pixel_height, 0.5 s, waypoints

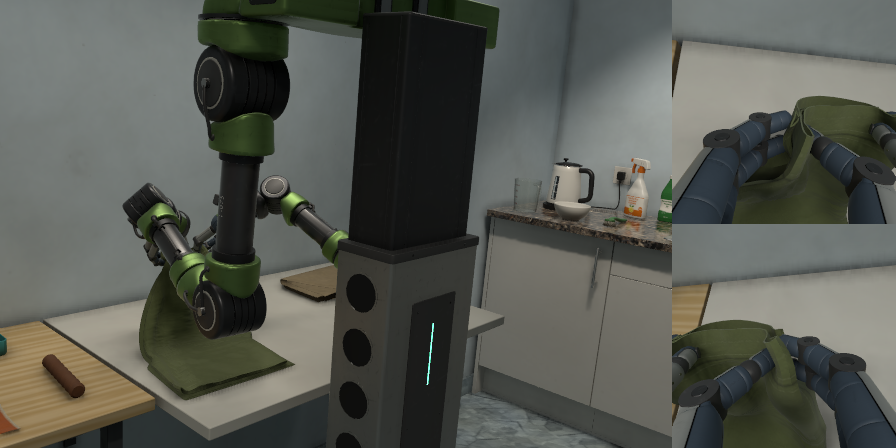R -305 416 1620, -62 74 28, 57 17 81, 1, tips 0 -14 145, 12 2 147, -12 7 146. L -385 415 1536, -31 74 60, 77 -17 61, 3, tips 0 18 145, 12 -2 147, -12 -2 146. Base. Camera 605, 1 20 98, 100 -6 0

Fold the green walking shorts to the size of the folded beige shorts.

R203249194502500502499t500530482i500477486m500478488 L162255195502500502497t500470484i500525485m500521488 B500500500
